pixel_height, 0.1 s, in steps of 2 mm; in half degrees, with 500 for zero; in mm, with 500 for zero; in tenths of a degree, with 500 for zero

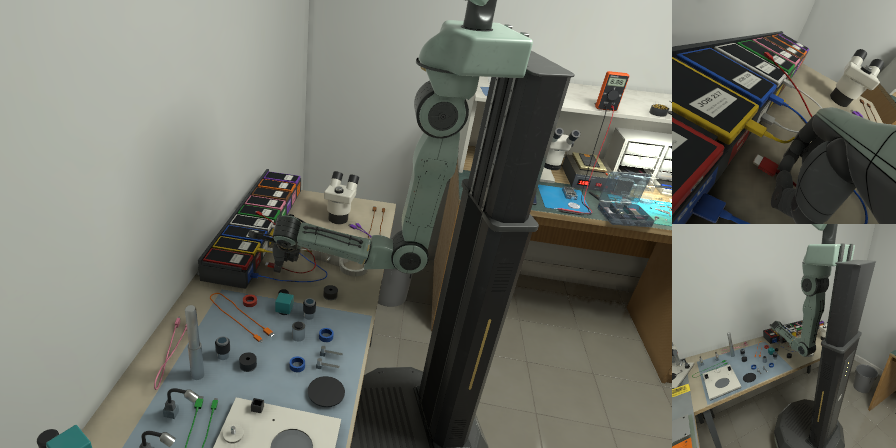R -120 967 1317, -17 99 3, 20 0 98, 0, tips 22 45 129, 25 62 131, 9 54 76, -13 52 68. Base. Camera 1745, 3 52 86, 100 -6 0

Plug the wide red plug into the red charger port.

R275264389501500500500t501505497i501495496m500500499r500500500 B500500500
